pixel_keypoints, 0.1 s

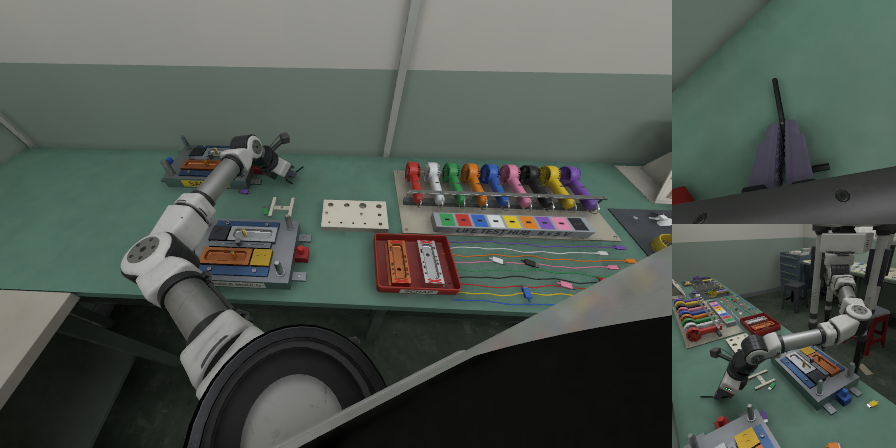R -158 -179 863, 37 11 92, 80 48 -37, 5. Base. Head -22 52. Camera 585, 0 -62 -79

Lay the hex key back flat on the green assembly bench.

R434406503451421506459427499 B500500500
